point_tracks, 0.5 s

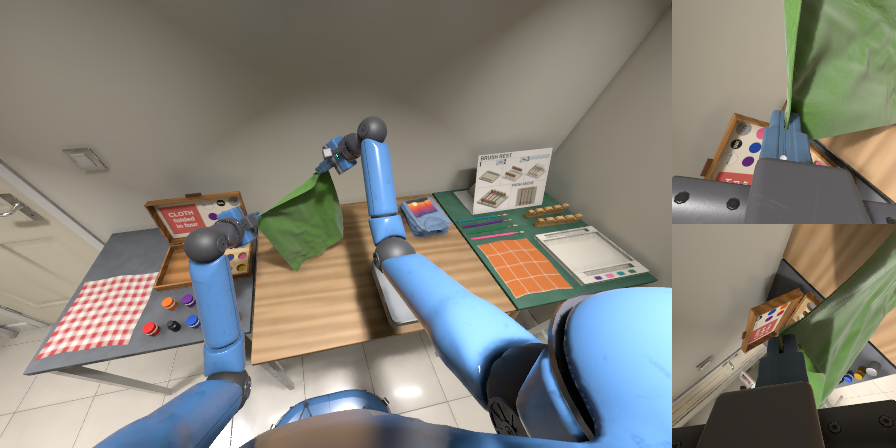R -49 -180 736, -63 24 74, 53 83 18, 2. L -243 -20 669, 10 -28 95, 39 89 23, 2. Base. Camera 845, 0 -68 -74
0: (344.3, 150.6, 0.648)
1: (318.3, 165.2, 0.734)
2: (321.9, 171.0, 0.738)
10: (232.1, 228.6, 0.554)
11: (255.3, 219.5, 0.671)
12: (251.9, 212.9, 0.666)
base: (0.000, 0.000, 0.000)

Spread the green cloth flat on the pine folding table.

0: (349.2, 156.1, 0.667)
1: (321.4, 169.6, 0.747)
2: (324.3, 175.0, 0.750)
10: (229.6, 215.4, 0.567)
11: (249.1, 209.8, 0.686)
12: (246.9, 203.4, 0.681)
